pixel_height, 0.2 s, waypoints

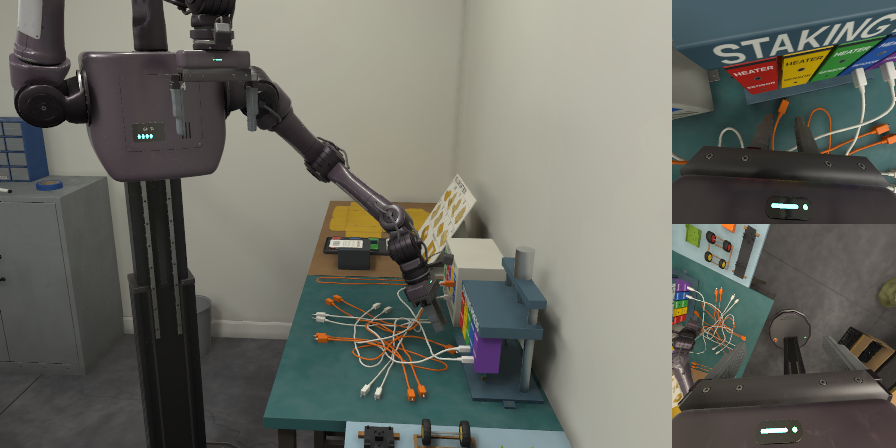R -199 114 935, 0 100 0, -89 0 -45, 110. L 259 631 1227, 43 88 -17, -36 0 -93, 31. Base. Camera 706, 0 29 96, 100 0 0

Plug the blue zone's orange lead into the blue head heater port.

R216125591 L443329056498514494500 B500500500
